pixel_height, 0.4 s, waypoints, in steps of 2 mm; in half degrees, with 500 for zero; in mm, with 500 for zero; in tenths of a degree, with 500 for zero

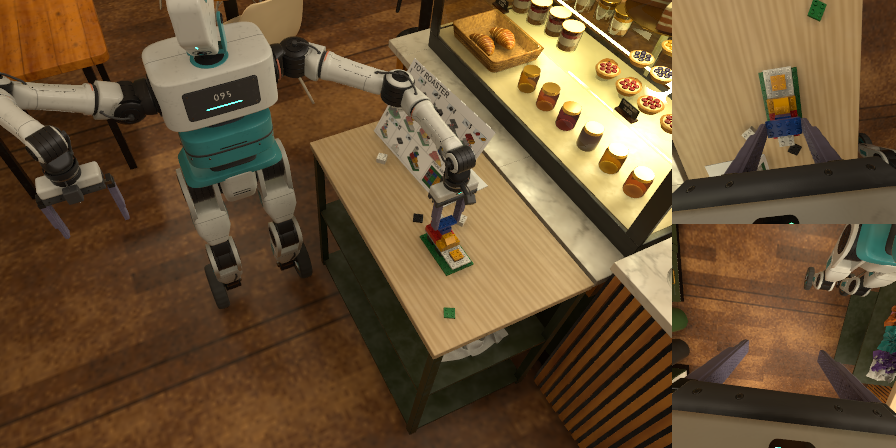R -593 996 764, 0 100 0, 92 0 39, 128. L 301 1242 944, 0 100 0, -91 0 -42, 63. Base. Camera 2146, -1 80 60, 100 2 0

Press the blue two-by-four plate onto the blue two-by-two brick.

R095222575 L445221449500500500490 B500500500
